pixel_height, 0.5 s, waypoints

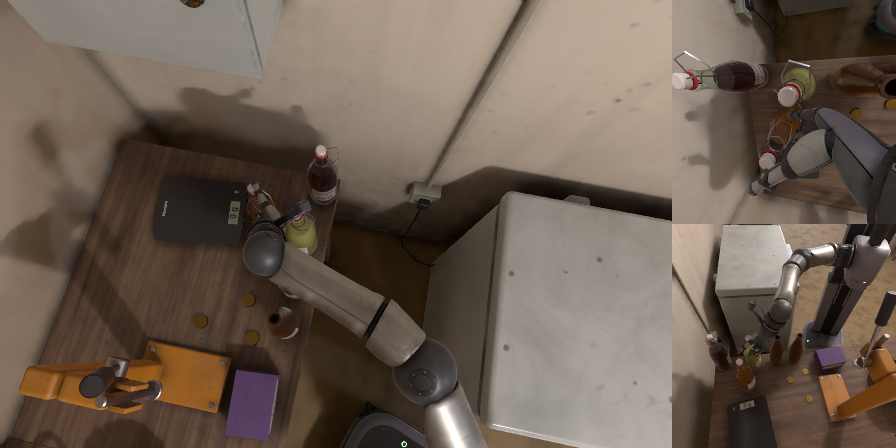R -138 793 283, -36 29 89, 22 95 -23, 66, tips 12 -11 103, 19 99 99, 5 37 62, -8 34 55. Camera 1037, 0 96 28, 100 0 0

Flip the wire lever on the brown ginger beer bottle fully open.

R263201227501500500499t500500500i500501500m500500500r500500500
